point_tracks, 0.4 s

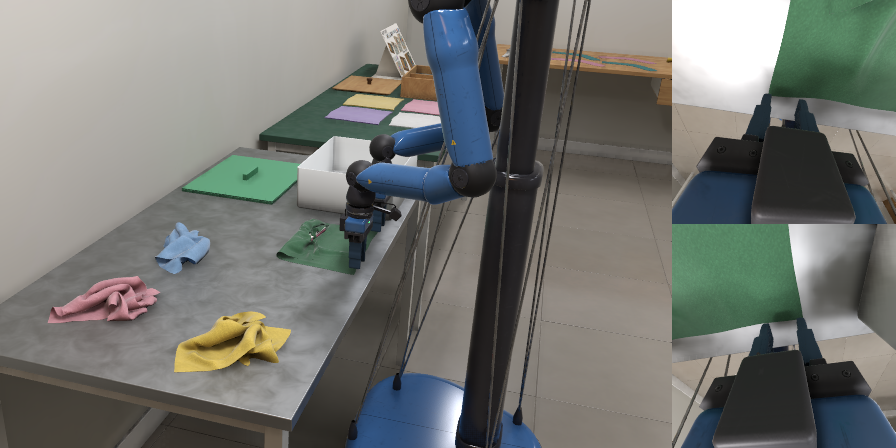R 118 1 2047, -4 92 39, 29 -36 89, 36. L 53 90 1822, -4 92 38, 28 -36 89, 36. Base. Camera 1612, 4 -92 -38
0: (379.7, 183.2, 2.000)
1: (374.6, 226.9, 2.022)
2: (379.3, 219.7, 2.072)
10: (358.5, 214.7, 1.776)
11: (359.0, 254.5, 1.847)
12: (353.2, 263.5, 1.797)
base: (0.000, 0.000, 0.000)

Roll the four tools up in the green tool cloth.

0: (379.5, 184.2, 2.003)
1: (374.4, 227.7, 2.025)
2: (378.8, 221.1, 2.073)
10: (358.1, 215.9, 1.778)
11: (358.4, 256.0, 1.847)
12: (353.0, 264.5, 1.800)
